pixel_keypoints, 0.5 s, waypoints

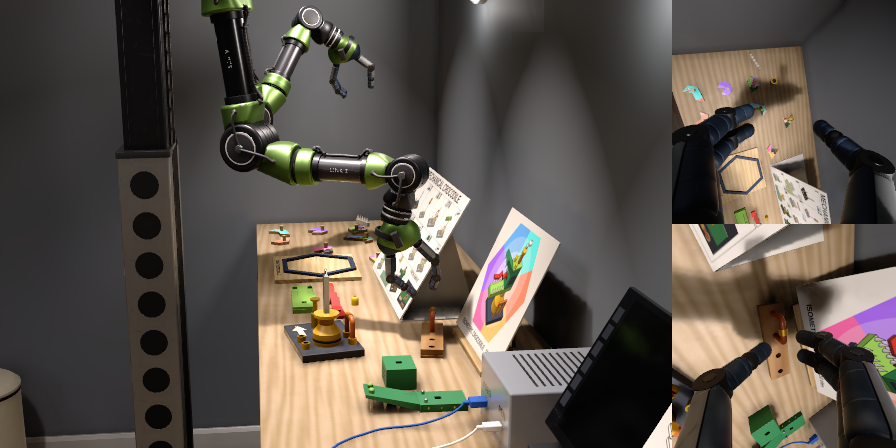R 174 127 1839, 43 89 16, 90 -40 -19, 26, tips 0 -22 145, 12 21 147, -12 21 146. L 59 -389 2578, 32 83 46, 94 -24 -24, 63, tips 0 41 145, 12 -40 146, -12 -40 146. Base. Camera 650, -1 -97 -23

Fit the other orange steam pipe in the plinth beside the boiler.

R569546504582630505605615504t500500500i500500499m500500500 L506238500534289500505303500t500500500i500500500m500499500 B500500500
